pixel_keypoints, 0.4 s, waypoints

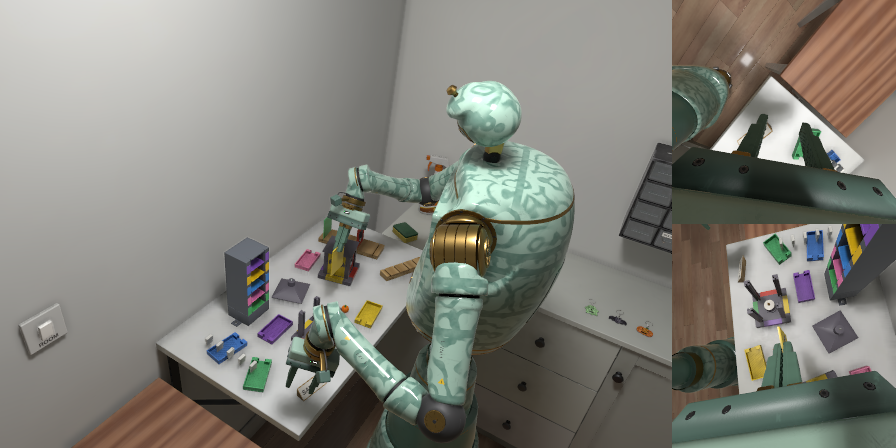R 8 69 1486, -31 95 10, -86 -32 39, 1. L -82 375 1184, -33 80 50, -94 -31 -12, 45. Base. Camera 1082, 7 -84 -54

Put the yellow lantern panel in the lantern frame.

R491518430479580432474578430 L480686500451732500477743500 B500500500
